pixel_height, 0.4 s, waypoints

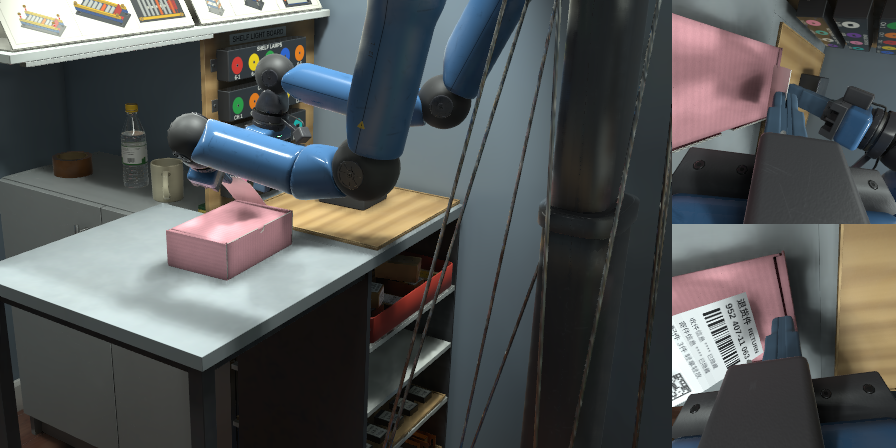R -137 509 1662, -13 99 7, 50 0 87, 0. L -198 463 1564, 13 53 84, 27 -83 48, 0. Base. Camera 627, 1 33 94, 100 -2 0

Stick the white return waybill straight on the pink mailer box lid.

R253180123500500500500 L224174165500500500499 B500500500
